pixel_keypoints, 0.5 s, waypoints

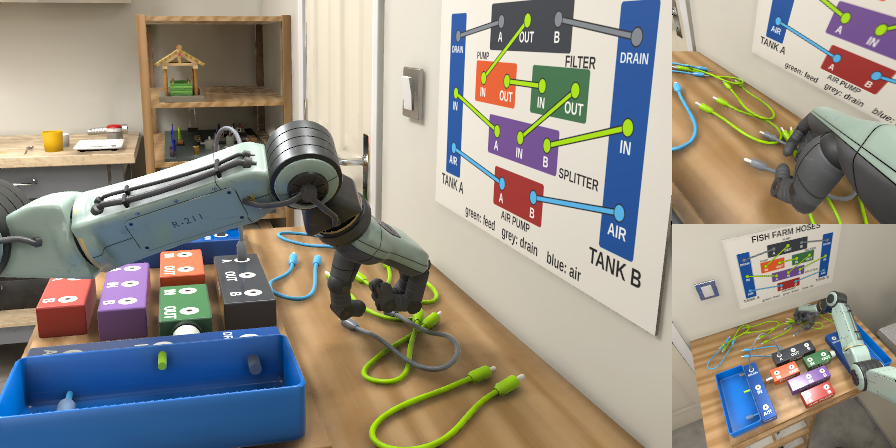R 43 113 904, -11 86 49, 89 -14 44, 6, tips 22 38 129, 24 74 130, 8 52 89, -13 48 79. Base. Camera 371, 0 -97 -25

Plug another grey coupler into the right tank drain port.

R538545508516669506533662507t500500500i500500500m500500500r500500500 B500500500
